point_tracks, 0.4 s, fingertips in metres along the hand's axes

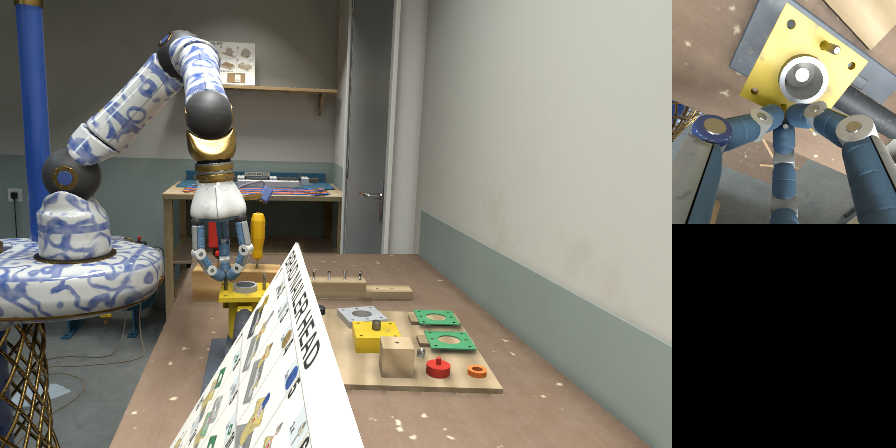R -180 78 893, 6 98 18, 16 17 -97, 3, tips 0 -9 146, 9 5 146, -8 5 146. Base. Camera 400, 3 -98 -18
0: (216.7, 197.8, 0.871)
1: (224.5, 268.9, 0.904)
2: (224.0, 272.5, 0.882)
3 thumb: (0.000, -0.009, 0.146)
4 index: (0.009, 0.005, 0.146)
5 middle: (-0.008, 0.005, 0.146)
base: (0.000, 0.000, 0.000)

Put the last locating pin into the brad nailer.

0: (216.9, 198.5, 0.871)
1: (224.7, 269.0, 0.908)
2: (224.1, 273.7, 0.879)
3 thumb: (0.000, -0.012, 0.146)
4 index: (0.011, 0.007, 0.146)
5 middle: (-0.011, 0.006, 0.146)
